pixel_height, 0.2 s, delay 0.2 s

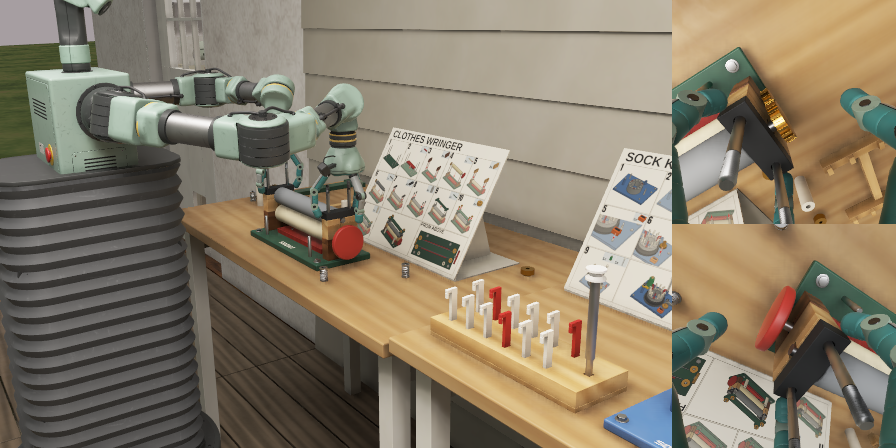R 5 437 1590, -1 100 1, -53 -2 85, 100, tips 0 -58 146, 50 29 147, -50 29 146. L -177 431 1884, -11 98 15, -53 -19 83, 99, tips 0 58 147, 50 -29 146, -50 -29 147. Base. Camera 566, -1 28 96, 100 3 0

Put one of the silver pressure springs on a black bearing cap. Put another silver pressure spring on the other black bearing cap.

R354194175500504500488t500505500i494496500m506496500 L259157187499499498487t500495500i495504500m505503500 B500500500
